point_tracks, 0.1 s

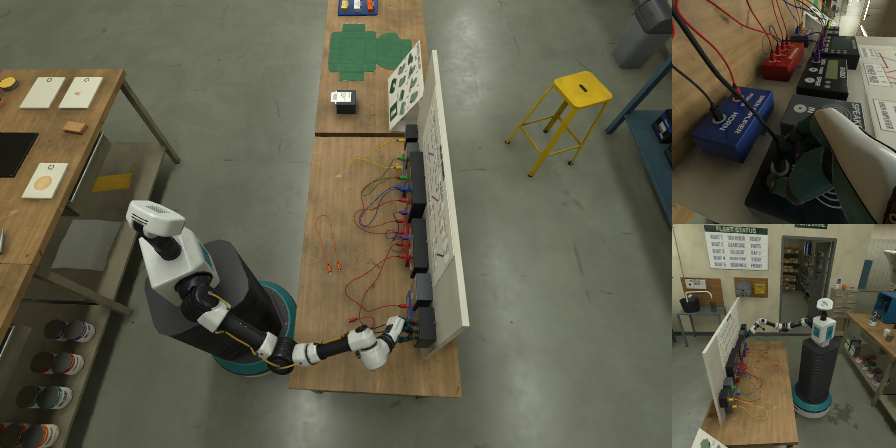R 268 390 1320, 81 27 52, 0 -89 46, 19, tips 15 23 125, 15 71 125, 6 43 73, -10 39 65, -22 40 58. Base. Camera 1562, -5 -47 -88
0: (384.1, 325.1, 1.257)
1: (408.7, 334.7, 1.311)
2: (407.7, 323.9, 1.329)
3: (0.015, 0.023, 0.125)
4: (0.015, 0.071, 0.125)
5: (0.006, 0.043, 0.073)
6: (-0.010, 0.039, 0.065)
7: (-0.022, 0.040, 0.058)
base: (0.000, 0.000, 0.000)

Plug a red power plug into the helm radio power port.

0: (383.5, 324.9, 1.254)
1: (408.2, 334.5, 1.307)
2: (407.2, 323.7, 1.325)
4: (0.015, 0.070, 0.125)
5: (0.006, 0.043, 0.074)
6: (-0.010, 0.040, 0.066)
7: (-0.022, 0.041, 0.058)
